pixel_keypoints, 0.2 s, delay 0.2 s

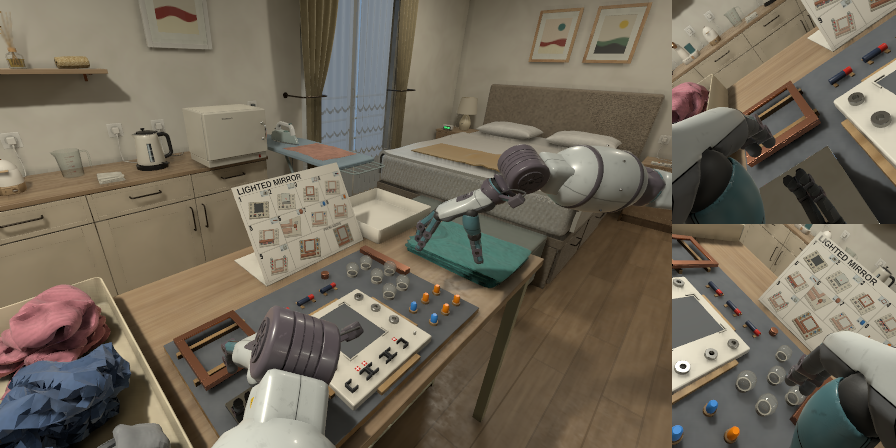R 283 66 846, -1 90 44, -89 -21 40, 119, tips 21 -14 152, 30 130 154, 6 130 155. L -117 294 570, -3 89 45, 68 35 -64, 119, tips 21 32 141, 30 -148 142, 6 -149 143. Base. Camera 599, 2 -90 -44

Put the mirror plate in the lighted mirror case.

R619473501640549501583529501t500500500i500500500m500500500 L435688536463805536418723530t500500499i500500500m500501500 B500500500
